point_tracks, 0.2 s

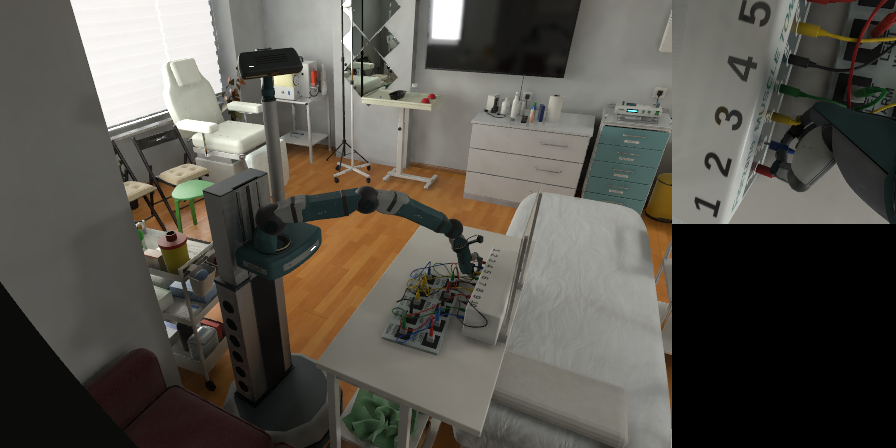R 575 176 1724, 79 23 56, -29 95 3, 1, tips 17 35 106, 19 55 108, 6 45 63. Base. Camera 1915, -3 -87 -49
0: (460.2, 261.8, 1.656)
1: (480.1, 264.6, 1.723)
2: (478.5, 269.6, 1.724)
3: (0.017, 0.035, 0.106)
4: (0.019, 0.055, 0.108)
5: (0.006, 0.045, 0.063)
base: (0.000, 0.000, 0.000)

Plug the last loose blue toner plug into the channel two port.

0: (461.3, 261.9, 1.656)
1: (481.1, 264.7, 1.723)
2: (479.6, 269.5, 1.724)
3: (0.019, 0.048, 0.099)
4: (0.022, 0.043, 0.100)
base: (0.000, 0.000, -0.001)
